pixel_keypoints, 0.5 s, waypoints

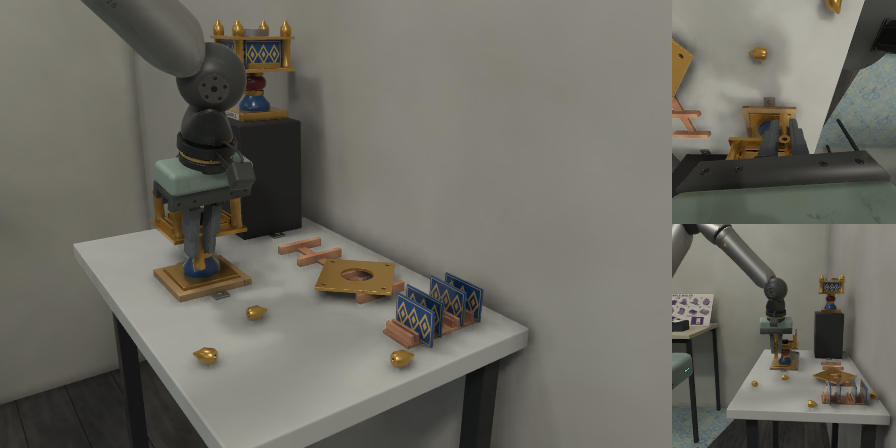R -178 27 760, -17 85 50, -75 21 -63, 14. Base. Camera 357, 1 -95 -32

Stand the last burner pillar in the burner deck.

R378263522370394506359400512 B500500500
